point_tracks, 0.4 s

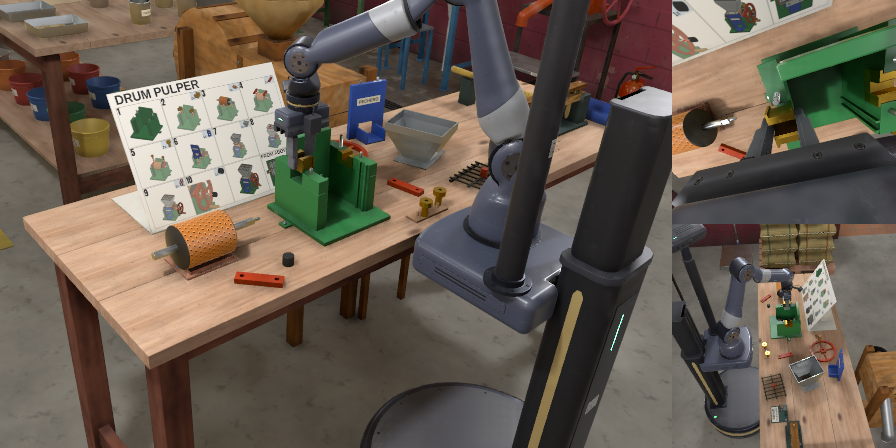R -75 -136 1447, -6 86 51, 75 -30 59, 32. Base. Camera 775, 6 -86 -51
0: (301.5, 106.2, 1.386)
1: (290.0, 162.4, 1.432)
2: (309.1, 156.5, 1.462)
base: (0.000, 0.000, 0.000)

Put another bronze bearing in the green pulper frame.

0: (301.4, 113.7, 1.394)
1: (295.8, 167.5, 1.449)
2: (303.0, 165.2, 1.461)
